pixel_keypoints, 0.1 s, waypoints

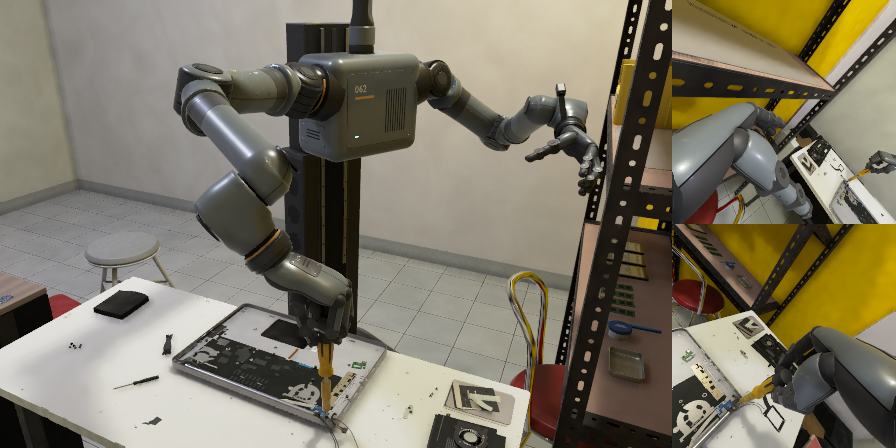R -13 155 708, 7 93 37, 98 0 -18, 7, tips 16 29 123, 25 60 125, 6 45 63, -14 43 56. L 447 -115 1041, -76 55 -34, -60 -42 68, 96, tips 17 13 122, 29 -106 124, 6 -107 125, -18 -107 121. Camera 582, 1 -92 -38

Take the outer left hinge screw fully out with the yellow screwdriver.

R484552502483669501497670502t504518495i498482494m500500501r500500501 L753370500
